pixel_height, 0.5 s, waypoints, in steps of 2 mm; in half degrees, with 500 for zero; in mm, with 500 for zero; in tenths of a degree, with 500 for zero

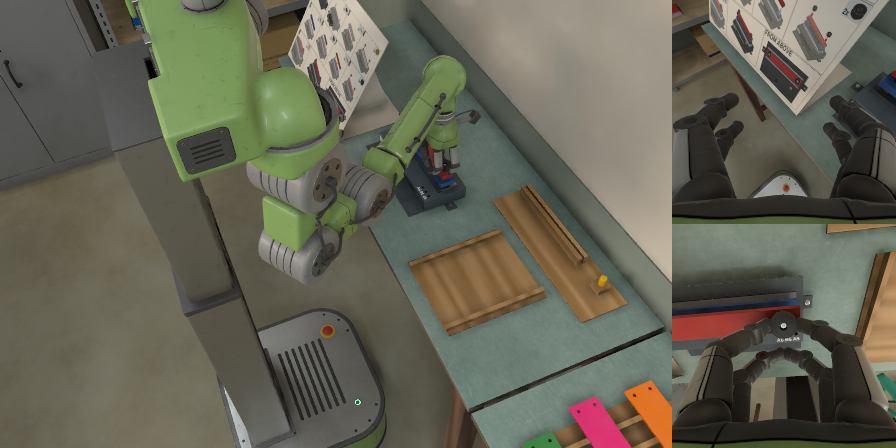R 151 1042 984, 0 100 -1, 31 -1 -95, 21, tips 19 -19 147, 18 19 146, -18 5 142, -18 -5 142. L -127 1044 1160, 25 62 75, 95 0 -32, 101, tips 18 59 146, 18 -58 147, -18 -58 146, -18 59 147. Base. Camera 1999, -6 78 62, 100 8 0

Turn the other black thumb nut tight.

R436163479501544500485t500525488i500466483m500481489r500519489 L318120478500500500501t500500500i500500500r500500500 B500500500
